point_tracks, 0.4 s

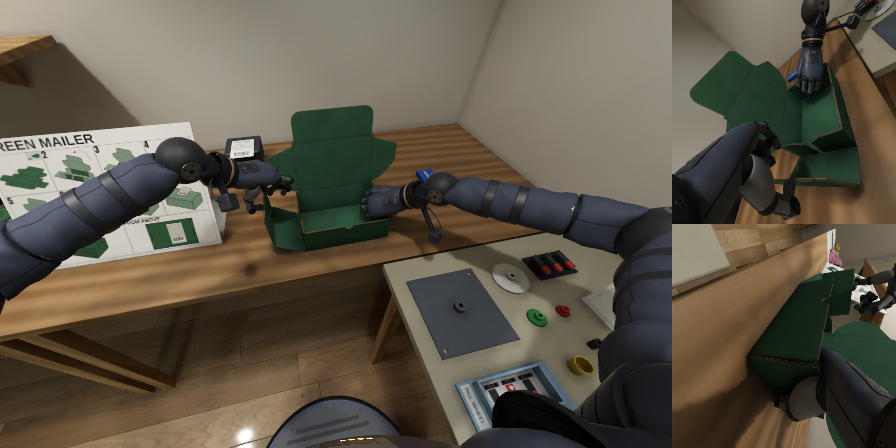R 116 -37 709, -4 3 100, -99 16 -4, 7, tips 17 35 124, 21 56 124, 4 58 124, -12 59 121, -27 60 109. L -152 -52 587, 3 50 86, -77 56 -30, 31, tips 16 -15 108, 16 -79 109, 6 -44 75, -10 -40 66, -22 -39 59. Base. Head -11 47. Camera 515, 0 -68 -73
0: (384.9, 206.3, 0.589)
1: (379.5, 209.5, 0.710)
2: (370.4, 211.0, 0.708)
3: (0.017, 0.035, 0.124)
4: (0.021, 0.056, 0.124)
5: (0.004, 0.058, 0.124)
6: (-0.012, 0.059, 0.121)
7: (-0.027, 0.060, 0.109)
10: (256.8, 166.3, 0.483)
11: (262.9, 207.1, 0.579)
12: (280.9, 195.8, 0.595)
13: (0.016, -0.015, 0.108)
14: (0.016, -0.079, 0.109)
15: (0.006, -0.044, 0.075)
16: (-0.010, -0.040, 0.066)
17: (-0.022, -0.039, 0.059)
base: (0.000, 0.000, 0.000)
head: (-0.192, 0.826)

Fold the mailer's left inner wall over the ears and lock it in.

0: (384.0, 211.1, 0.599)
1: (378.4, 213.0, 0.720)
2: (371.7, 214.1, 0.719)
3: (0.017, 0.045, 0.121)
4: (0.021, 0.055, 0.124)
6: (-0.013, 0.060, 0.121)
10: (268.1, 160.5, 0.481)
11: (269.5, 202.8, 0.575)
12: (287.6, 192.2, 0.593)
13: (0.017, -0.015, 0.108)
15: (0.006, -0.044, 0.074)
base: (0.000, 0.000, 0.001)
